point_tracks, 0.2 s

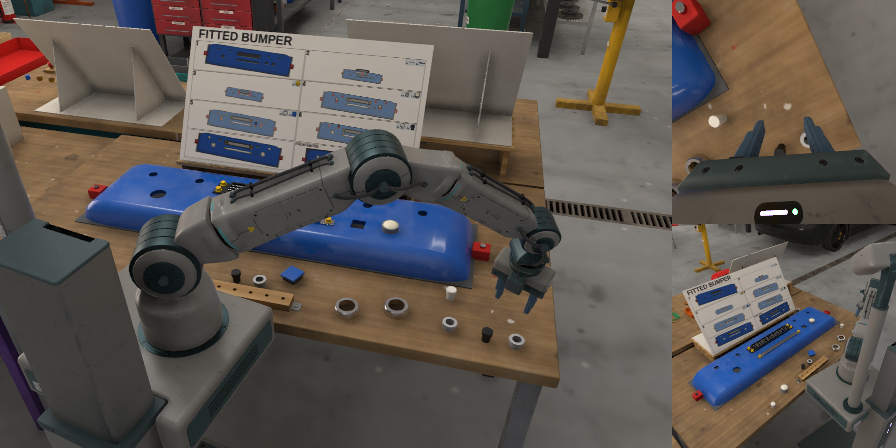R 382 163 1190, 4 68 73, 79 43 -44, 56. Base. Camera 890, 0 -82 -57
0: (524.6, 263.9, 1.102)
1: (496.8, 290.3, 1.206)
2: (529.6, 307.4, 1.173)
base: (0.000, 0.000, 0.000)

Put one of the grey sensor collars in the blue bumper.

0: (531.4, 267.0, 1.080)
1: (502.9, 299.5, 1.176)
2: (536.0, 317.7, 1.136)
